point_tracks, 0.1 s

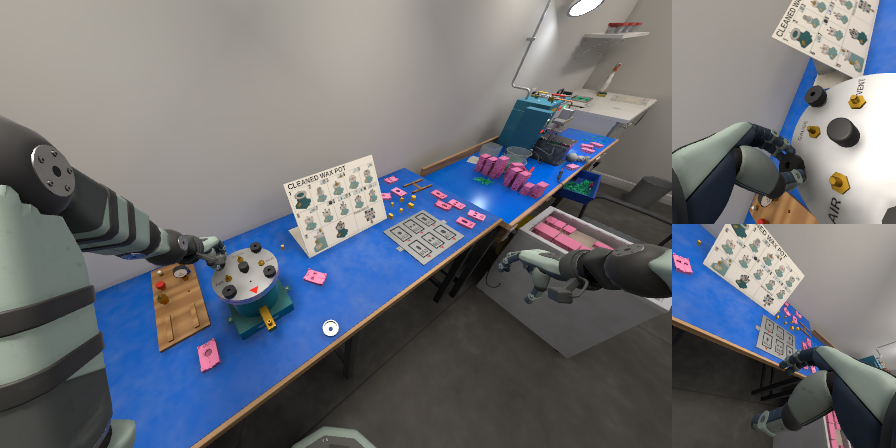R 394 127 488, 1 74 67, -9 -67 74, 65, tips 13 1 105, 20 78 106, 6 78 106, -8 34 56. L -323 107 620, 0 73 68, 11 68 -73, 21, tips 15 -23 104, 21 -55 105, 4 -57 105, -8 -36 47. Base. Camera 1501, 0 -74 -67
0: (550.8, 244.4, 0.407)
1: (530.0, 299.4, 0.457)
2: (503.2, 265.8, 0.519)
3: (0.013, 0.001, 0.105)
4: (0.020, 0.078, 0.106)
5: (0.006, 0.078, 0.106)
6: (-0.008, 0.034, 0.056)
10: (200.3, 230.8, 0.538)
11: (216.0, 267.6, 0.605)
12: (220.0, 255.8, 0.634)
13: (0.015, -0.023, 0.104)
14: (0.021, -0.055, 0.105)
15: (0.004, -0.057, 0.105)
16: (-0.008, -0.036, 0.047)
base: (0.000, 0.000, 0.000)

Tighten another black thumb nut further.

0: (551.1, 244.6, 0.407)
1: (530.3, 299.6, 0.457)
2: (503.4, 265.8, 0.519)
3: (0.013, 0.001, 0.104)
5: (0.005, 0.078, 0.106)
6: (-0.008, 0.034, 0.055)
10: (199.1, 230.6, 0.537)
11: (214.7, 265.4, 0.609)
12: (219.1, 258.1, 0.628)
13: (0.009, -0.050, 0.092)
14: (0.019, -0.043, 0.100)
15: (0.005, -0.044, 0.100)
